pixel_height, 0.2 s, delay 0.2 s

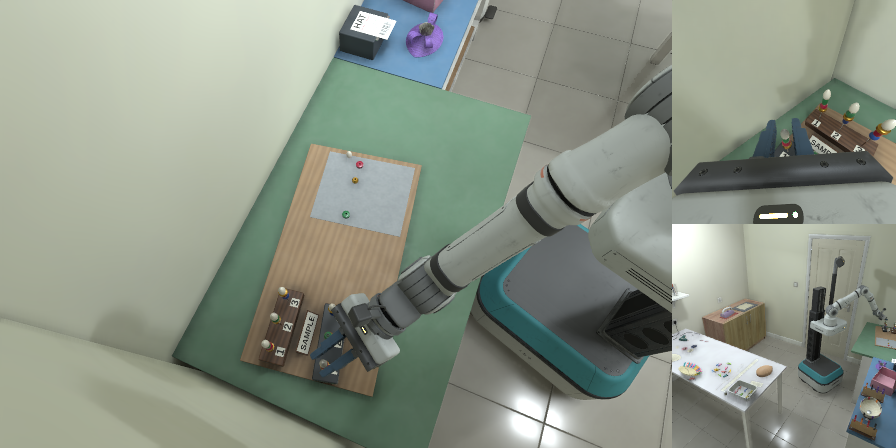R -58 768 80, -73 53 -43, -51 1 86, 21. Camera 900, -4 92 39, 100 5 0

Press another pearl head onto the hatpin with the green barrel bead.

R324361131
